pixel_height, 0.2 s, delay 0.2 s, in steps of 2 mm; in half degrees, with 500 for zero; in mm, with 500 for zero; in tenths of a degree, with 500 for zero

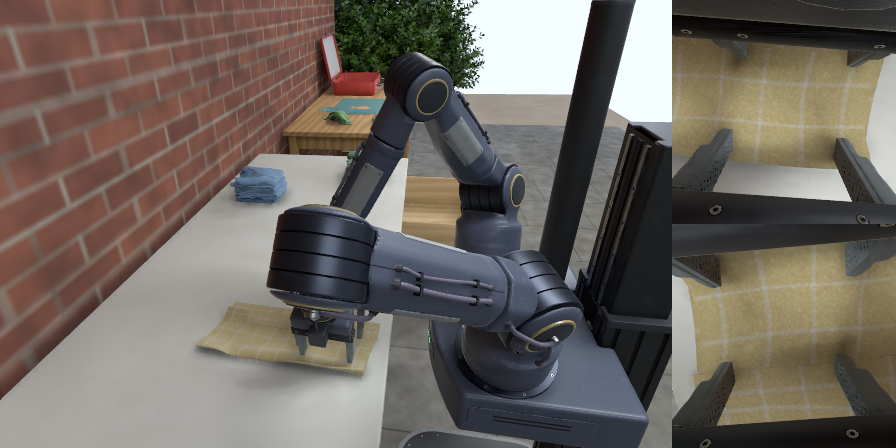R -12 633 735, -1 100 -8, -97 0 22, 85. L -36 622 656, 3 98 20, 97 2 -23, 85. Base. Camera 1457, -1 46 89, 100 3 0

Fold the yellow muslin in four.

R337328411 L328353414500500500500 B500500500
